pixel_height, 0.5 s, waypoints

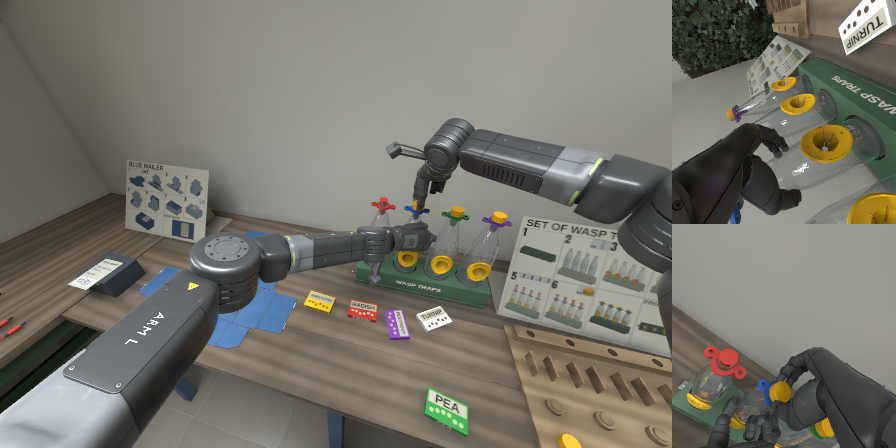R 226 339 553, 0 100 0, 26 0 96, 22, tips 14 29 124, 23 66 125, 6 66 125, -10 43 56, -22 42 51. L 226 443 547, 25 38 89, -96 -1 27, 53, tips 14 -12 124, 23 -81 125, 7 -79 125, -10 -43 56, -22 -42 51. Base. Head 0 36. Camera 647, 0 59 80, 100 0 0

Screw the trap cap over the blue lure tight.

R418203308500539500485t505531487i498483494m500483492r500500501l501500500 L411234204500500500485t503468493i499517497m500514497r500500500l500500500 B500500500 E501500
